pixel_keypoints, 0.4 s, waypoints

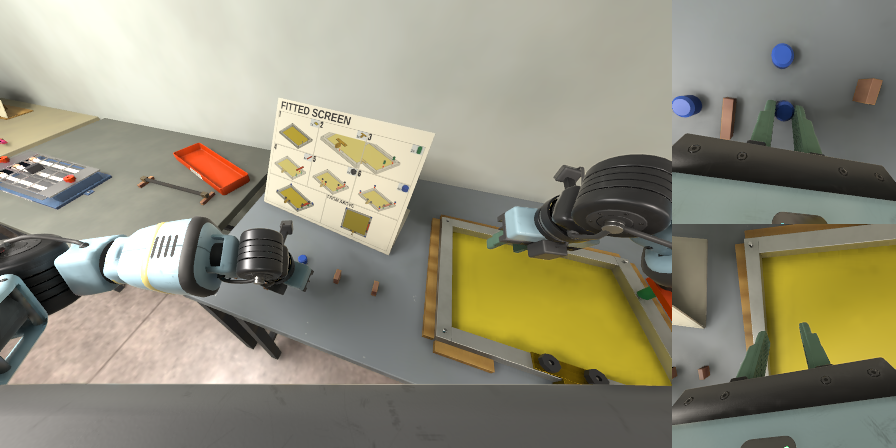R 340 42 448, 8 35 94, 98 13 -13, 39. L -98 137 552, 12 42 90, 93 27 -25, 22. Base. Head 0 48. Camera 519, 0 -67 -74

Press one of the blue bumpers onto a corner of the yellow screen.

R736474421 L440548430462572448455567439 B500500500 E500500
